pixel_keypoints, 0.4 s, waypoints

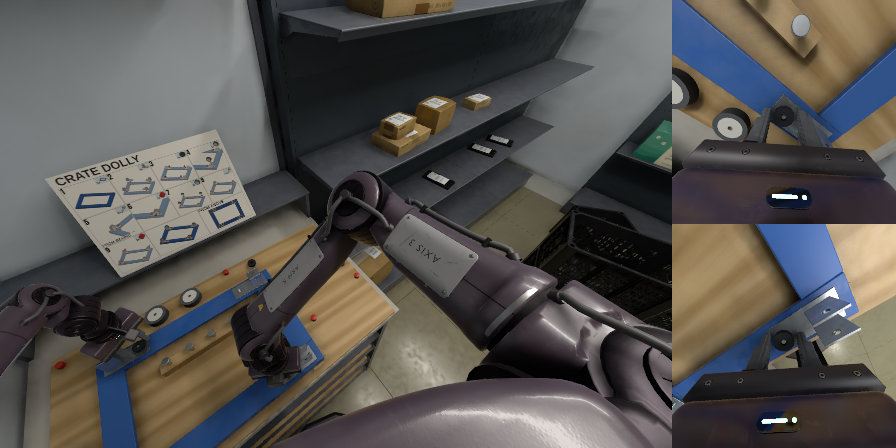R -137 382 640, 0 67 74, 99 -10 9, 37. L -545 334 681, 0 67 74, -30 70 -64, 37. Base. Camera 791, 0 -68 -74

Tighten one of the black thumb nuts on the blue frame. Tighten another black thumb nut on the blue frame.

R438701500442720503450718497 L272657500299685518305674483 B500500500
